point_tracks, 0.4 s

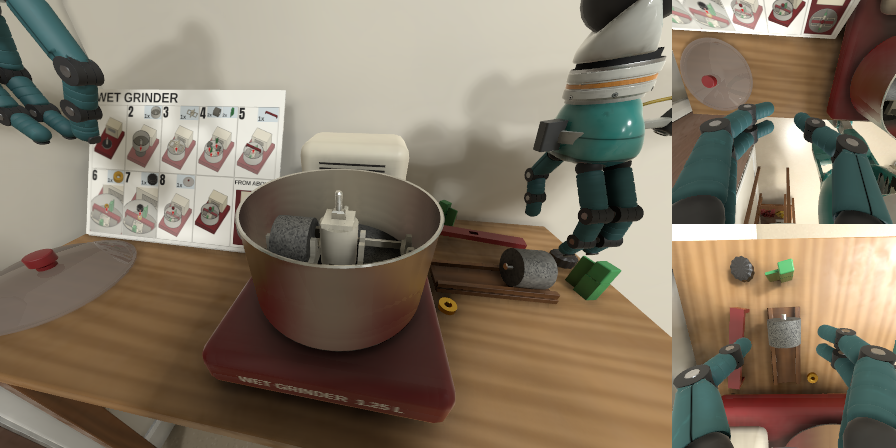R 291 -1 298, 17 85 50, -13 52 -84, 73, tips 0 -46 145, 12 45 146, -12 45 147. L -257 -95 212, 0 84 54, 99 9 -14, 22, tips 0 20 146, 12 -19 147, -12 -19 146. Base. Head -2 32. Camera 275, 0 -85 -53
0: (589.6, 126.0, 0.238)
1: (532.4, 206.0, 0.337)
2: (581.9, 243.2, 0.259)
3: (0.000, -0.046, 0.145)
4: (0.012, 0.045, 0.146)
5: (-0.012, 0.045, 0.147)
10: (-54.6, -74.7, 0.148)
11: (81.6, 123.3, 0.209)
12: (45.6, 122.0, 0.215)
13: (0.000, 0.020, 0.146)
14: (0.012, -0.019, 0.147)
15: (-0.012, -0.019, 0.146)
base: (0.000, 0.000, 0.000)
head: (-0.042, 0.559)

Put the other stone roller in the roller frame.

0: (577.7, 147.8, 0.249)
1: (525.4, 218.7, 0.349)
2: (570.7, 258.3, 0.270)
4: (0.012, 0.044, 0.146)
5: (-0.012, 0.044, 0.147)
10: (-55.8, -77.0, 0.147)
11: (81.2, 122.3, 0.209)
12: (45.2, 120.9, 0.215)
13: (0.000, 0.021, 0.145)
15: (-0.012, -0.019, 0.147)
